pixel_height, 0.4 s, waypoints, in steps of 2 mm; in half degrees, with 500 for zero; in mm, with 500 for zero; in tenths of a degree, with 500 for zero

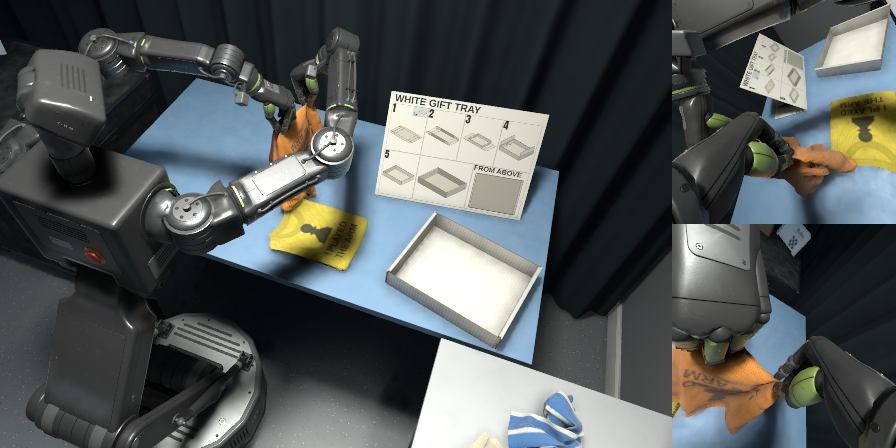R -69 839 1106, 0 100 -1, -83 1 56, 0, tips 15 35 124, 21 49 125, 2 47 125, -13 47 122, -28 49 109. L -127 837 991, 0 100 1, -98 1 -20, 0, tips 14 -40 125, 21 -50 126, 4 -50 125, -13 -47 122, -27 -49 110. Base. Camera 1892, 1 78 63, 100 -1 0

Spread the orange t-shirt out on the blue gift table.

R291105513500498501500t505536482i497479490m503491495r500500500l500501500 L267133514500500500500t506462479i498522489m501509495r500499500l500499500
